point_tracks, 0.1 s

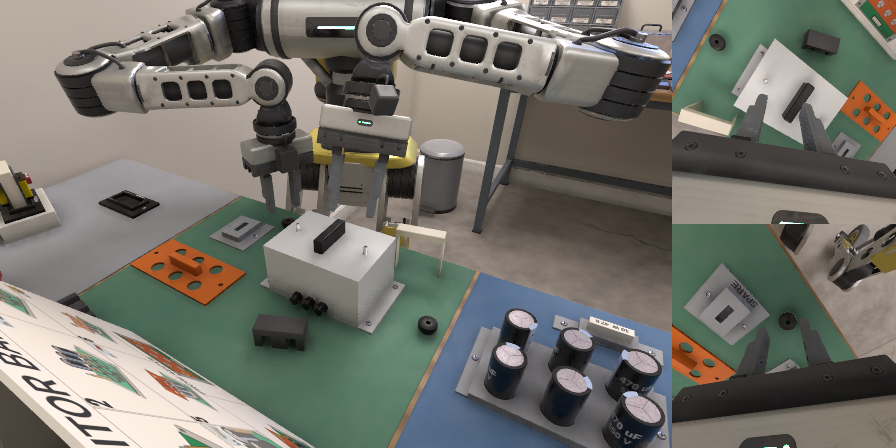R -95 -39 721, 2 84 54, 84 -30 44, 38. L 21 -26 531, -16 96 25, -98 -18 9, 40. Base. Camera 408, -2 -84 -54
0: (275.4, 137.6, 0.656)
1: (267.5, 205.8, 0.708)
2: (296.4, 196.8, 0.734)
10: (367.1, 110.9, 0.501)
11: (329.0, 199.5, 0.534)
12: (373.5, 207.6, 0.529)
base: (0.000, 0.000, 0.000)

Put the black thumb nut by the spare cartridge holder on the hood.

0: (279.9, 153.1, 0.670)
1: (271.8, 219.0, 0.722)
2: (300.1, 209.7, 0.747)
10: (391.1, 120.5, 0.469)
11: (353.7, 216.1, 0.501)
12: (398.7, 218.0, 0.515)
